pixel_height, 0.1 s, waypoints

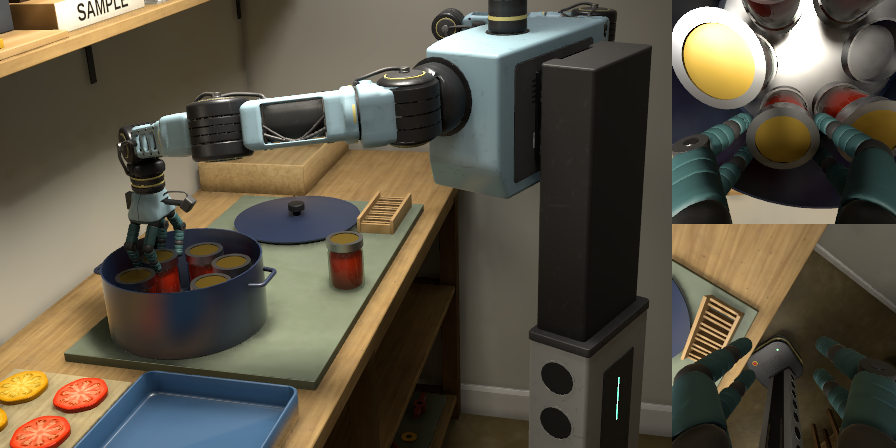R 224 567 2010, 0 100 0, 97 0 26, 60, tips 18 -38 131, 19 38 131, -19 39 131, -19 -38 131. L -368 655 1541, -1 100 1, -38 1 -92, 58, tips 19 36 130, 19 -38 131, -19 -38 131, -19 36 131. Base. Camera 777, -2 37 93, 100 6 0

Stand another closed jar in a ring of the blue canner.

R449122209499500500501t500500500i500500500m500500500r500500500 L157256123499499500503t500501500i500500500m500499500r500501500 B500500500
